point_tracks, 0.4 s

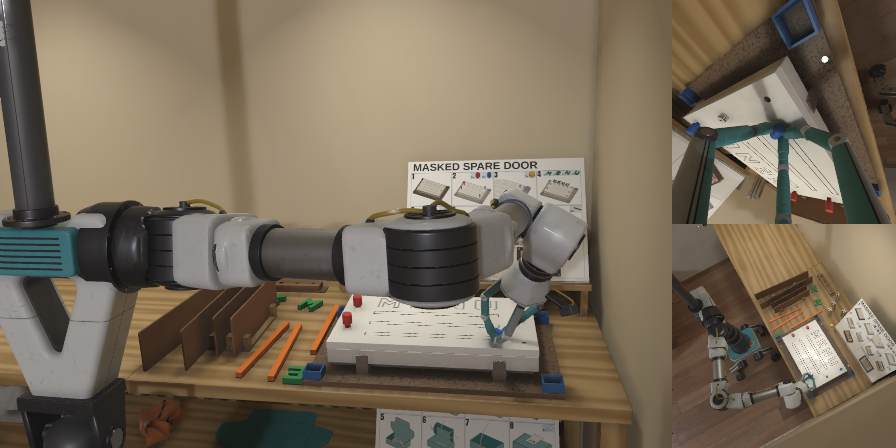R 300 206 1221, -14 65 75, -94 14 -30, 8, tips 0 -22 199, 4 2 200, -5 2 200. Base. Camera 609, -6 -97 -25
0: (516.4, 296.2, 1.131)
1: (500.5, 330.6, 1.225)
2: (487.6, 333.5, 1.217)
3: (0.000, -0.022, 0.199)
4: (0.004, 0.002, 0.200)
5: (-0.005, 0.002, 0.200)
base: (0.000, 0.000, 0.000)

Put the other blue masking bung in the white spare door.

0: (504.7, 278.1, 1.137)
1: (505.5, 321.0, 1.217)
2: (493.8, 328.5, 1.205)
3: (0.000, -0.014, 0.197)
4: (-0.009, -0.005, 0.194)
5: (0.009, -0.005, 0.194)
